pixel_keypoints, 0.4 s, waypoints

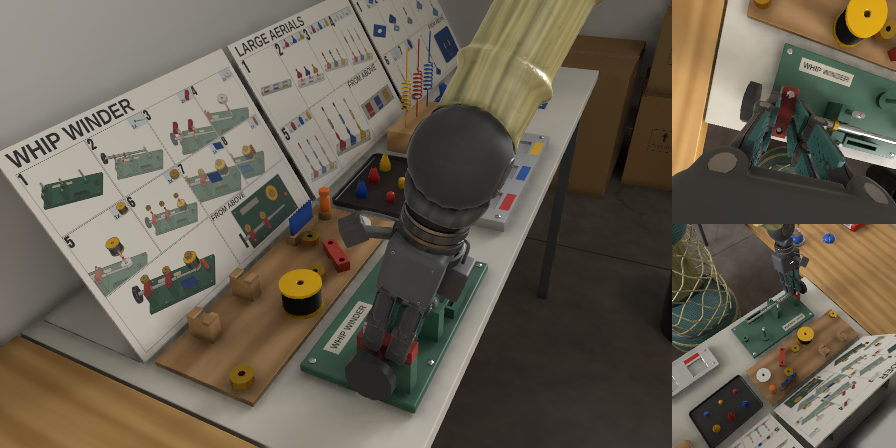R 61 118 633, -18 75 63, 47 -50 73, 19. Camera 537, -5 -84 -55

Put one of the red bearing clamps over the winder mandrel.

R585542502545683495564639507
